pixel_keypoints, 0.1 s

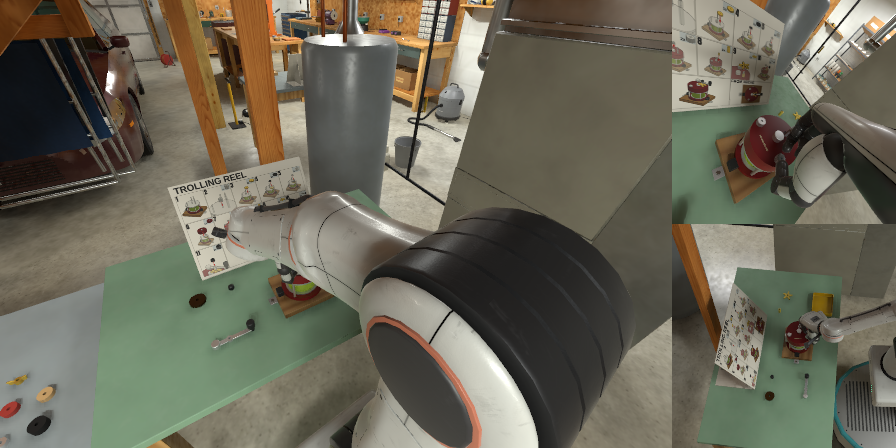R -98 122 767, 3 75 66, 42 -60 68, 7, tips 24 46 155, 25 86 157, 9 62 102, -14 58 91, -31 56 83. Base. Camera 722, 0 -77 -63

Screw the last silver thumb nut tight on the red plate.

R458519500462571504463564499t500500500i500500500m500500503r500500502l501499501 B500500500
